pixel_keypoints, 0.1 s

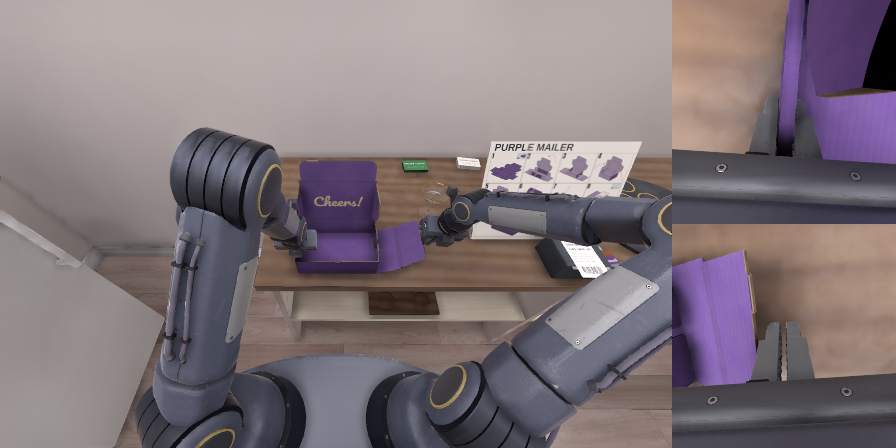R 265 49 781, -16 39 91, 99 11 13, 4. L -107 69 812, 0 27 96, 100 0 0, 9. Base. Head 0 52. Camera 1511, 0 -61 -79

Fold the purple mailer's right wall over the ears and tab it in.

R606491468574513469588516476 L458521506468534505461534505 B500500500 E500500
